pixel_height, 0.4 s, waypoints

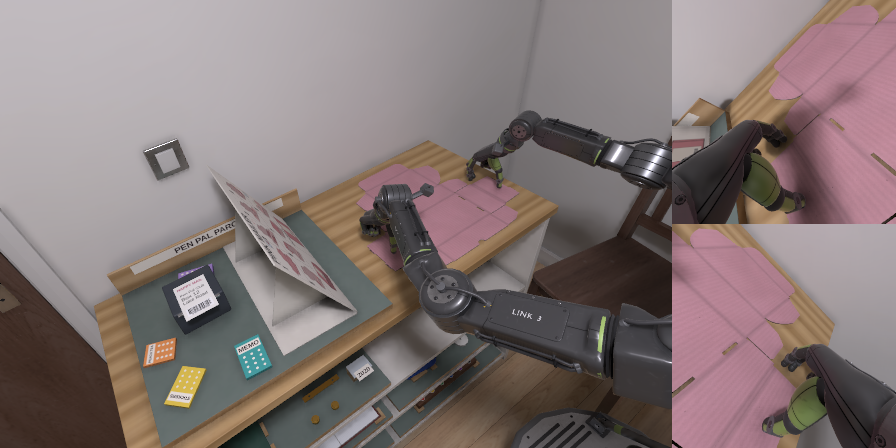R 377 766 1023, 8 99 -8, -67 11 73, 78, tips 15 0 124, 23 93 125, 6 94 125, -10 40 66, -22 39 59. L 42 766 794, 4 99 -9, 44 -10 -89, 79, tips 15 0 124, 24 -94 126, 6 -94 125, -10 -40 66, -21 -39 60. Base. Camera 785, -8 66 75, 99 12 0

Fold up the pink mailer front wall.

R498186016499501498499t500501500i500500500m501500501r500500500l500500500 L394247018499501500499t500500500i500501499m501501501r500500499l500500500 B500500500
